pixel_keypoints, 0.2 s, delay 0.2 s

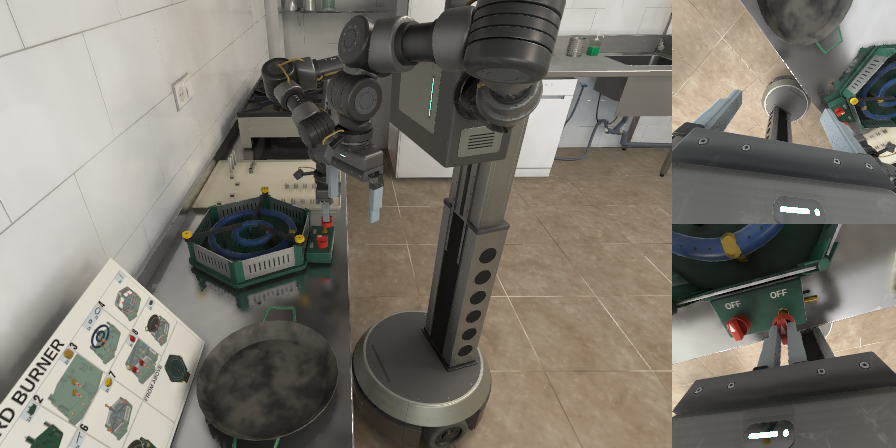R -29 -24 1287, 1 84 54, 8 -54 84, 11. L 32 -41 807, 1 84 55, -62 -42 66, 110. Base. Camera 790, -1 -84 -54

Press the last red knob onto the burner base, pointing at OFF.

R486438504487493507488488500 L516381500 B500500500
